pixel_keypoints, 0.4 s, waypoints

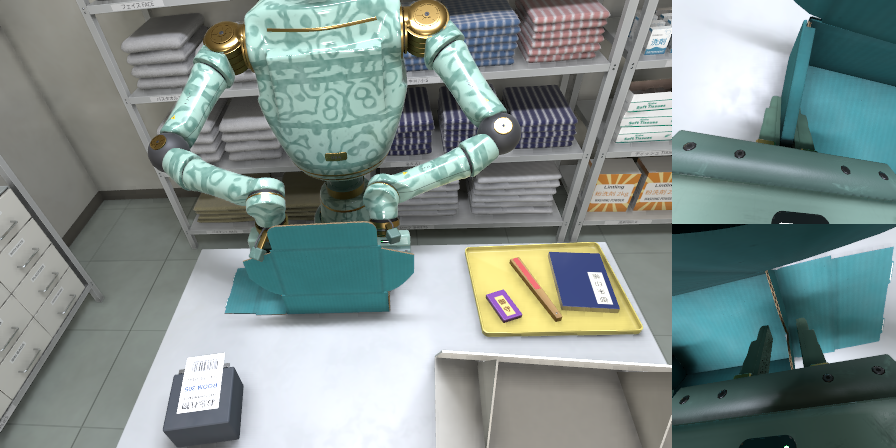R -118 110 1026, 11 78 62, -99 6 11, 30. L 119 138 1036, 7 98 20, -99 5 12, 9. Base. Camera 827, -11 -74 -66

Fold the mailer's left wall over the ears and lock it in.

R414493497438555490431558488 L556510500554585499563585501 B500500500
